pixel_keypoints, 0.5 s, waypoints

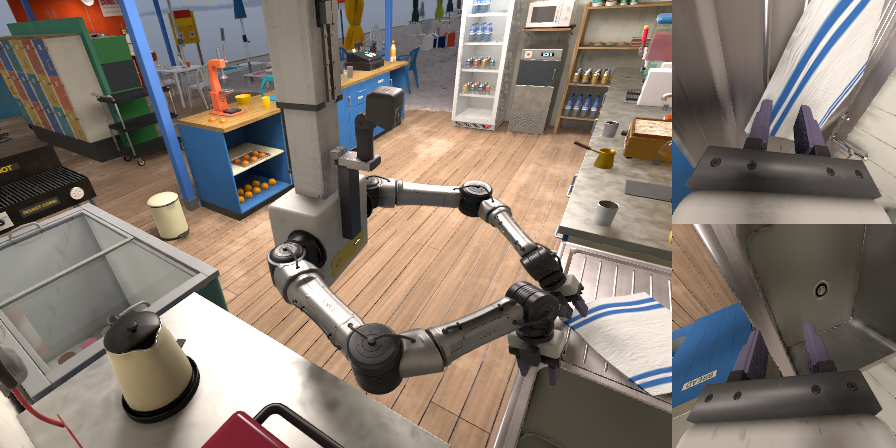R 437 315 772, 29 90 33, 69 4 -72, 45. L 673 243 1010, 63 77 8, 52 -35 -78, 30. Base. Camera 1712, -7 -85 -53

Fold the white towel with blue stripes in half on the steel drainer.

R694651501684711501717726501 L708610436745663428722664440 B500500500
